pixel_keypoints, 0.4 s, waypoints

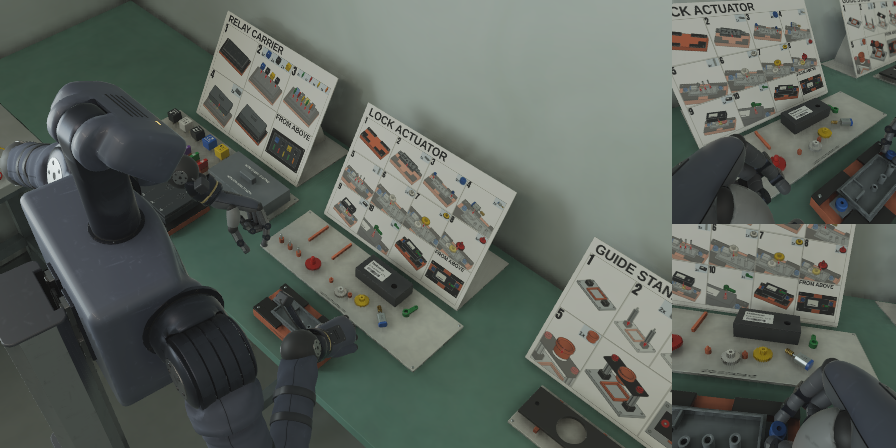R -17 234 1618, -19 30 93, 88 -37 30, 4, tips 15 33 124, 16 59 125, 7 45 62, -10 42 56, -22 41 51. L -177 44 1686, 25 94 23, -91 31 -28, 14, tips 15 -26 125, 16 -67 125, 6 -44 74, -10 -40 66, -22 -39 60. Camera 1388, -1 -68 -73

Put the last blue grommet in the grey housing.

R503650501485670500497662501t500498500i500500500m500500500r500499501l500500500 L404450500410533500428524501t500500499i500500500m500501500r500500500l500500500
